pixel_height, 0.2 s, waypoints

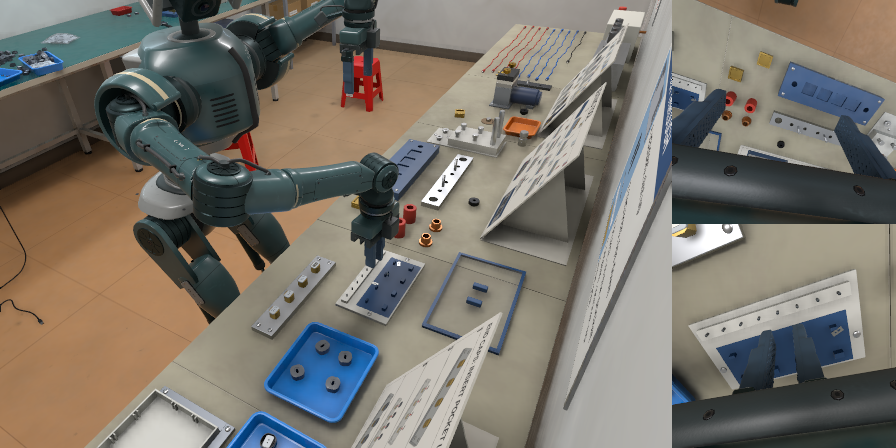R 59 669 765, -1 100 0, 59 1 81, 19. L 40 403 1092, 0 100 0, 39 0 92, 110. Base. Camera 725, -2 60 80, 100 3 0

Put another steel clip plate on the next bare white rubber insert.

R385259052500466500500 L358078322
